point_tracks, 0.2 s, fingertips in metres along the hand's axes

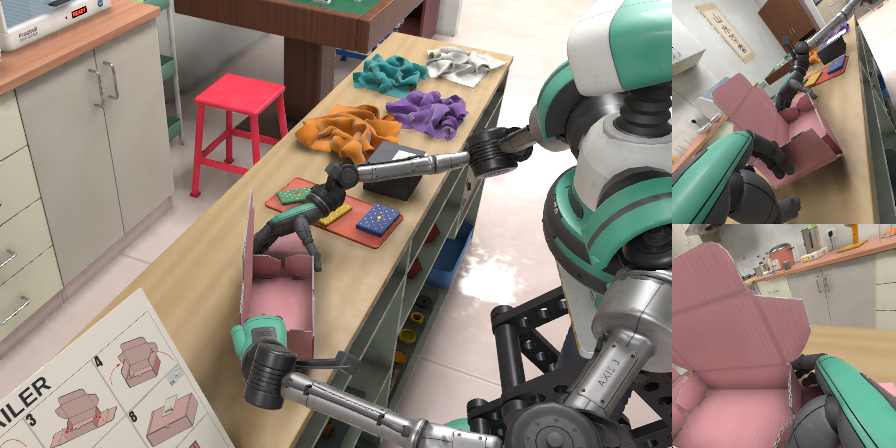R -103 79 1287, -7 94 -32, -100 -7 1, 96, tips 13 -21 118, 21 113 120, 4 112 122, -12 107 121, -28 105 101. L -100 211 1031, -10 58 81, 15 81 -57, 25, tips 15 -28 124, 24 -66 125, 7 -70 126, -10 -40 66, -22 -39 59. Base. Camera 873, 5 -80 -59
0: (286.6, 205.7, 1.325)
1: (311.1, 266.8, 1.286)
2: (250.4, 262.4, 1.287)
3 thumb: (0.013, -0.021, 0.118)
4 index: (0.021, 0.113, 0.120)
5 middle: (0.004, 0.112, 0.122)
6 ring: (-0.012, 0.107, 0.121)
7 little: (-0.028, 0.105, 0.101)
10: (271.9, 324.9, 0.934)
11: (271.1, 374.7, 1.018)
12: (268.5, 347.6, 1.044)
13 thumb: (0.015, -0.028, 0.124)
14 index: (0.024, -0.066, 0.125)
15 middle: (0.007, -0.070, 0.126)
16 ring: (-0.010, -0.040, 0.066)
17 little: (-0.022, -0.039, 0.059)
base: (0.000, 0.000, 0.000)

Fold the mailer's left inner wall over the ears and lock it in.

0: (286.4, 205.8, 1.325)
1: (311.0, 266.9, 1.286)
2: (250.3, 262.6, 1.287)
3 thumb: (0.014, -0.021, 0.118)
4 index: (0.022, 0.110, 0.121)
6 ring: (-0.013, 0.108, 0.121)
10: (272.5, 324.9, 0.941)
11: (272.7, 365.7, 1.036)
12: (272.4, 337.5, 1.057)
15 middle: (0.007, -0.071, 0.126)
17 little: (-0.021, -0.039, 0.059)
